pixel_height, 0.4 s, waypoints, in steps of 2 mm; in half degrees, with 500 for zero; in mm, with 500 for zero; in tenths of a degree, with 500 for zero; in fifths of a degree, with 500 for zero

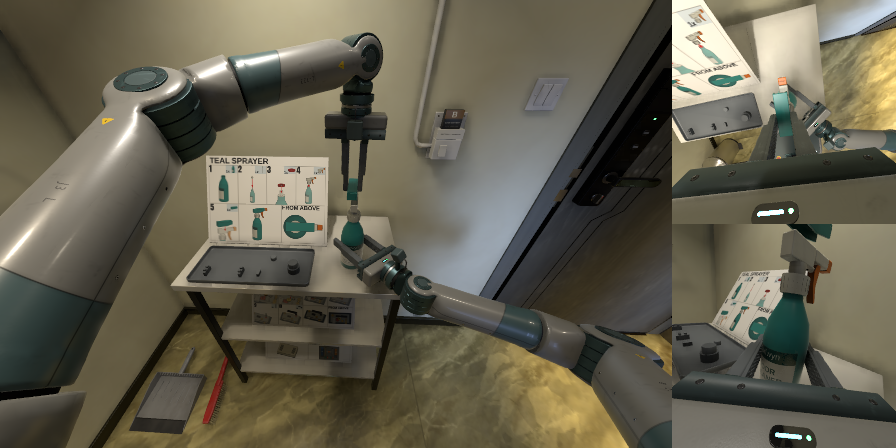R 33 435 533, -61 0 80, 80 0 61, 66. L 42 251 518, 0 100 -1, 99 0 -11, 24. Base. Head 3 35. Camera 1321, 0 58 81, 100 0 0

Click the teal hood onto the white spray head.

R346237443500500500491 L354188530500500500477 B500500500
